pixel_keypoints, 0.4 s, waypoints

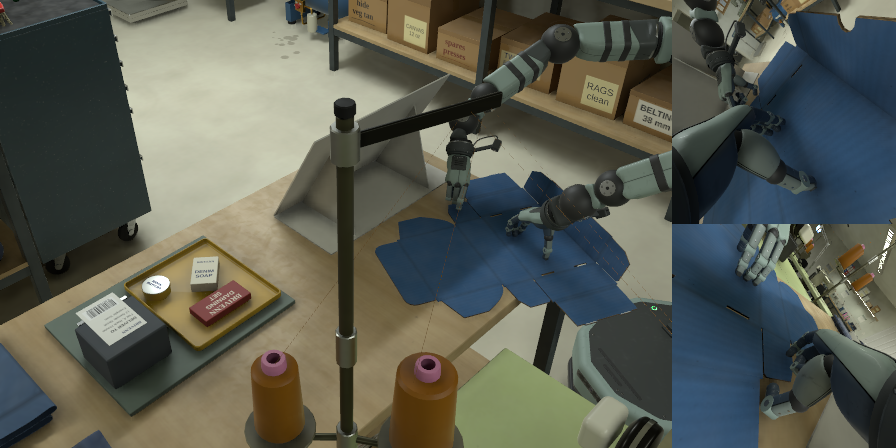R 288 -42 1656, -2 89 46, -21 44 -87, 28, tips 13 11 90, 13 68 91, 6 37 63, -8 34 56. L 422 41 1529, -2 79 62, 47 55 -69, 78, tips 11 6 103, 18 -86 105, 4 -84 105, -10 -88 102. Base. Camera 1808, -1 -79 -61

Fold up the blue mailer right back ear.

R621406501617471501617484501t501500500m500500499r499500500 L704473510711559506679520510t504498501i500500500m497488500 B500500500
